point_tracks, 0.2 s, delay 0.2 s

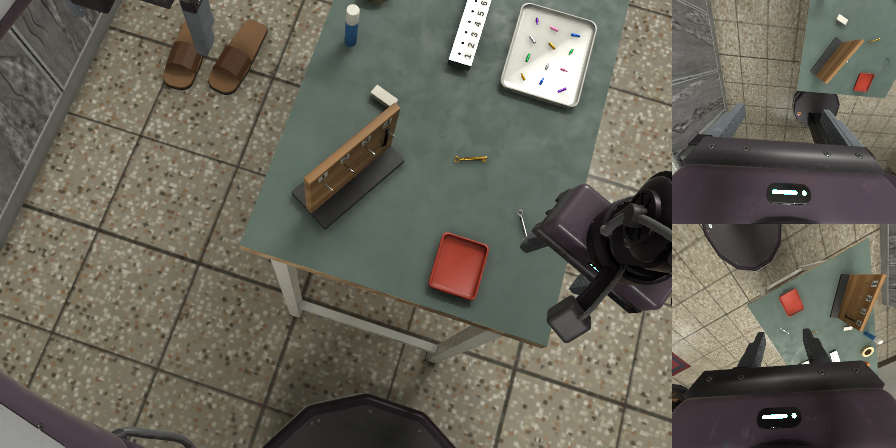R 219 38 648, -11 17 98, -76 -65 3, 53. L -174 -182 583, -2 27 96, 95 31 -7, 110. Camera 925, 2 -27 -96
0: (621.6, 244.2, 0.530)
1: (585.4, 285.6, 0.647)
2: (528.3, 237.5, 0.649)
10: (94.1, -78.0, 0.467)
11: (207.9, 39.5, 0.578)
12: (72.2, -2.1, 0.587)

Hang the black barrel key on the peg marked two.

0: (585.8, 227.6, 0.581)
1: (527.3, 254.6, 0.699)
2: (510.0, 209.2, 0.697)
10: (94.1, -77.7, 0.467)
11: (207.8, 39.7, 0.578)
12: (72.1, -2.0, 0.587)
